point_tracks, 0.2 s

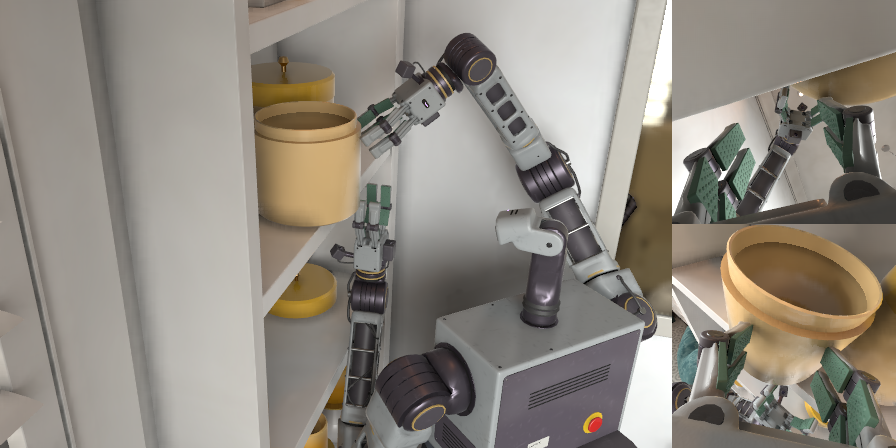R 60 -164 1273, -80 59 14, -16 -43 89, 75. L 75 -52 1378, 1 -90 -43, -31 41 -86, 80. Camera 2172, 0 -90 -43
0: (419.6, 95.8, 1.256)
1: (372.8, 143.7, 1.231)
2: (362.3, 127.6, 1.315)
10: (370.4, 250.0, 1.430)
11: (365.7, 207.1, 1.335)
12: (378.5, 188.5, 1.421)

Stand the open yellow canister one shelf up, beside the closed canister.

0: (407.7, 101.1, 1.247)
1: (357.1, 146.9, 1.225)
2: (350.2, 130.3, 1.309)
10: (369.6, 250.0, 1.430)
11: (365.0, 207.0, 1.335)
12: (377.9, 188.5, 1.421)
